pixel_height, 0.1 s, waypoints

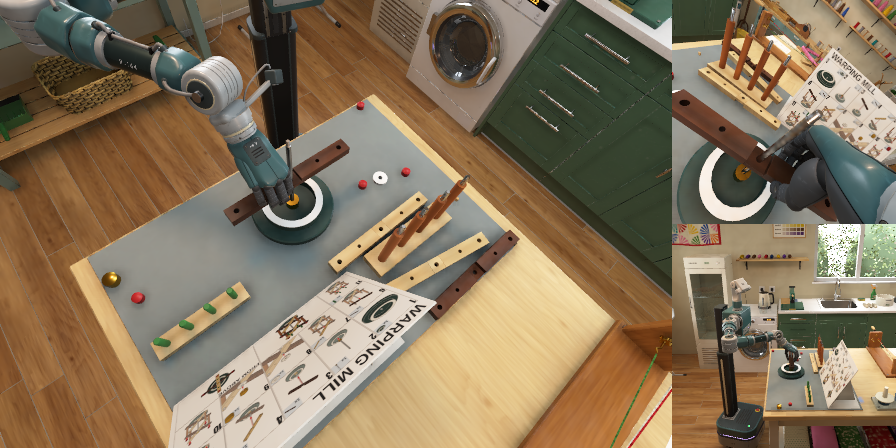R -73 583 345, 3 100 3, 66 0 -75, 27, tips 15 25 124, 21 67 126, 4 67 125, -13 66 122, -28 63 109. Base. Camera 726, 8 91 41, 100 -9 0

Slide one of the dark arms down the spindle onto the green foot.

R276192119499501500486t500523493i500486496m501493498r500497499l500501500 B500500500
